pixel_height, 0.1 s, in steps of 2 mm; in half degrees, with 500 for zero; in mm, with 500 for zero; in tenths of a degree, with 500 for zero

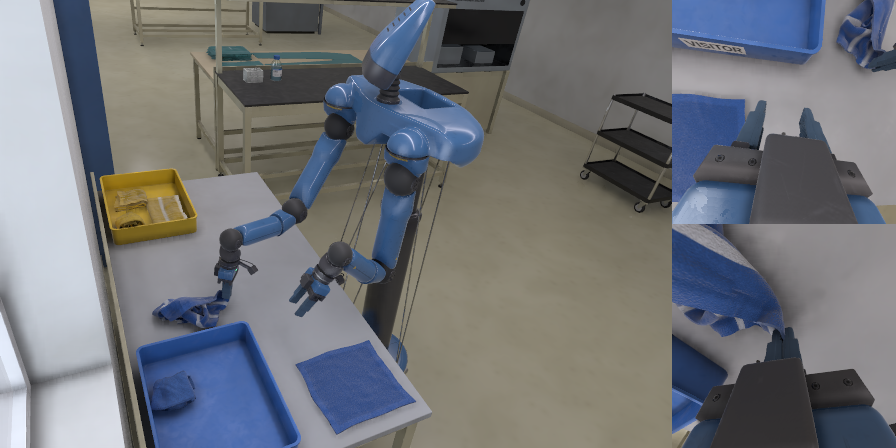R -258 1176 1323, -6 100 -7, 9 8 99, 5. L -7 1055 1158, -51 85 -16, -37 -5 93, 50. Base. Camera 2045, 6 54 84, 99 -11 0

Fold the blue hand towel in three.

R227287445500491505498 L296305495 B500500500
